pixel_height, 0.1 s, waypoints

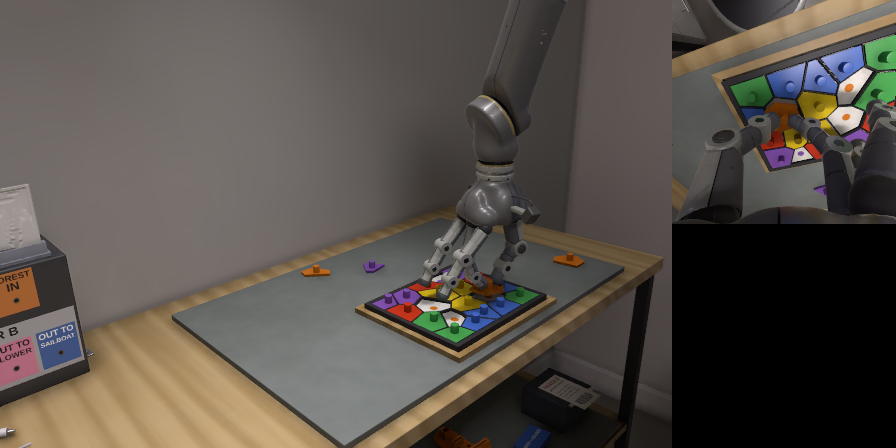R 253 420 920, 0 100 1, -93 0 -36, 9, tips 0 -17 176, 30 111 167, 0 15 179, -30 111 168. Base. Camera 487, -1 32 95, 100 4 0

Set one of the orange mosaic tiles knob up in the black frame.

R488277062500501500491t500504499i500500500m500494498r500501499 B500500500
